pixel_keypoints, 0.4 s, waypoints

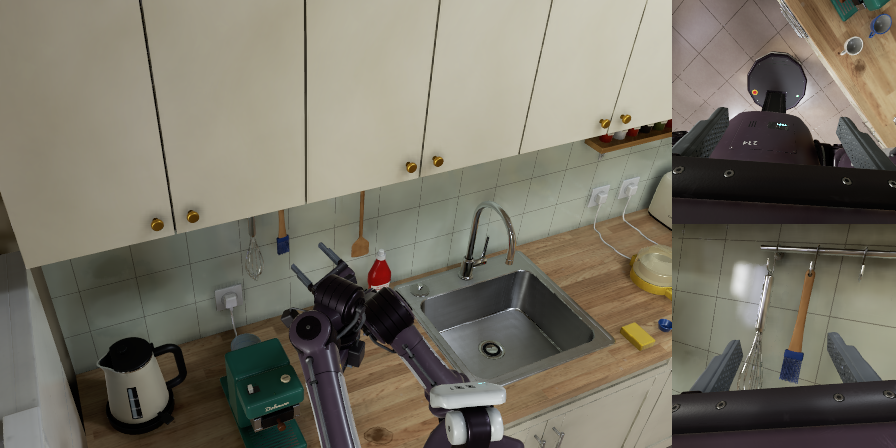R -72 90 1727, -68 -66 32, 73 -58 36, 86. L 1 291 1181, -2 81 59, 35 -55 76, 110. Camera 1489, 2 -81 -59

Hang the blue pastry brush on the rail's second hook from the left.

R507601487459577490491537492 L501667501512699501487777501
